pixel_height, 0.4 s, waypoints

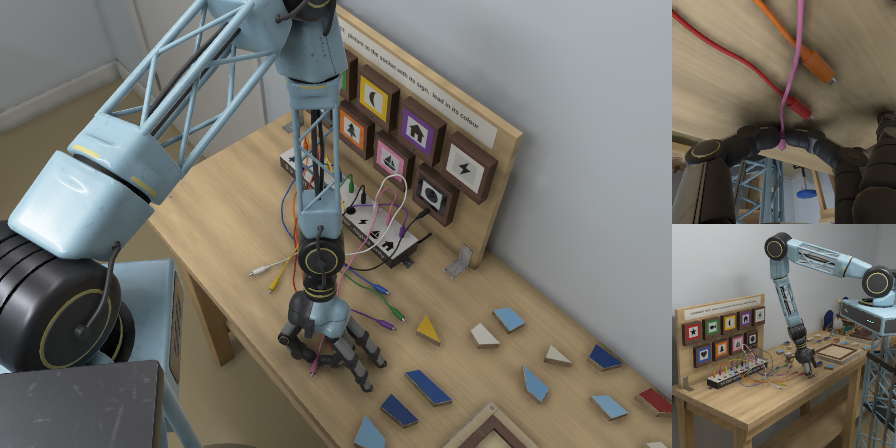R -35 1150 525, -4 94 -34, 96 -6 -29, 4, tips 0 -17 157, 30 120 161, 0 11 160, -30 108 169. Base. Camera 1156, 0 80 60, 100 0 0

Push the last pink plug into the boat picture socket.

R316356026500499501496t500508496i500489507m500488493r500490505
